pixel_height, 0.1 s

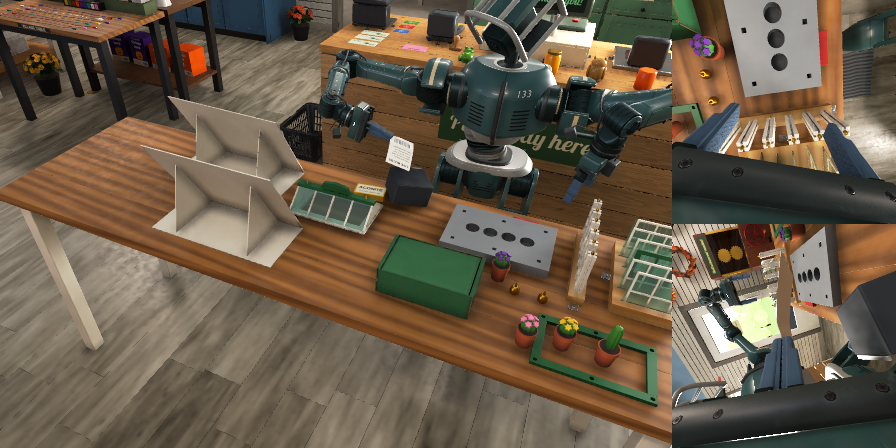R 155 726 1349, 85 26 -45, -23 97 13, 0. L 612 720 1058, -12 98 13, 72 0 69, 100. Base. Camera 960, 0 62 79, 100 0 0

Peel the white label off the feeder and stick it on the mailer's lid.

R387135234 L578188240500500500500 B499470500
